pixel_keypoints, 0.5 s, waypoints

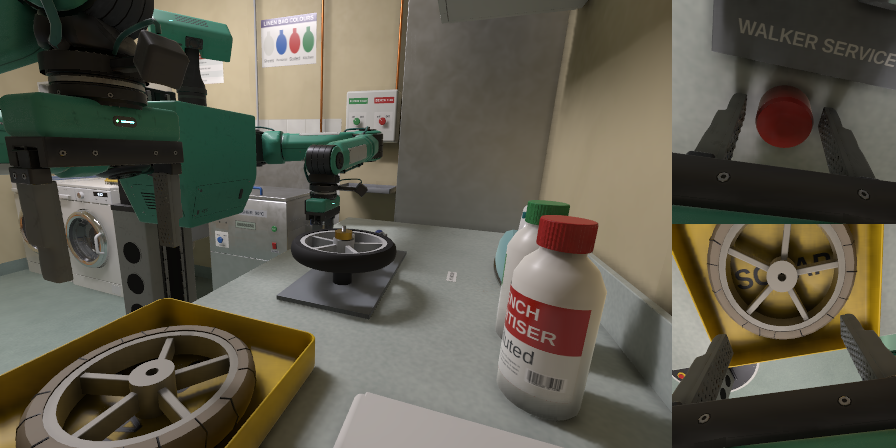R -190 21 286, -2 97 22, -38 20 -90, 89. L -31 53 803, -2 97 23, -33 21 -92, 60. Base. Camera 248, 2 -97 -22

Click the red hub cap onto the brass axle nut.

R267321499 L487459500484532534488528468 B500500500
